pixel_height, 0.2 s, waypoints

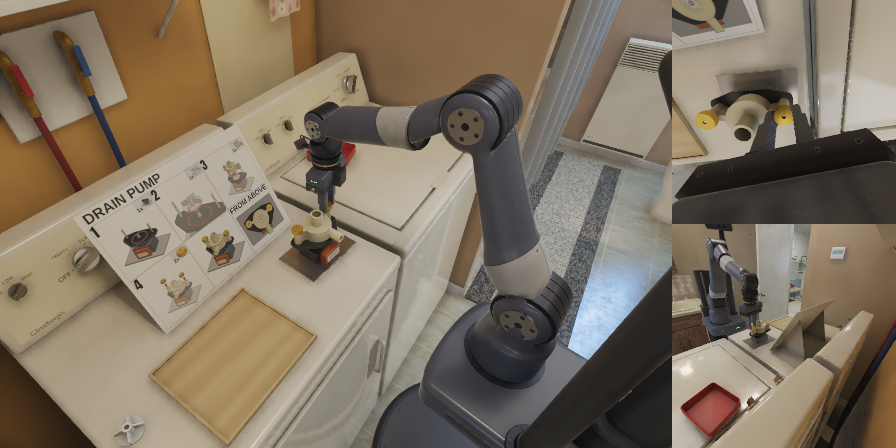R -25 637 746, 0 100 0, 45 0 89, 25. Camera 757, 0 69 73, 100 0 0

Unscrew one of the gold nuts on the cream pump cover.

R326203121500467500496
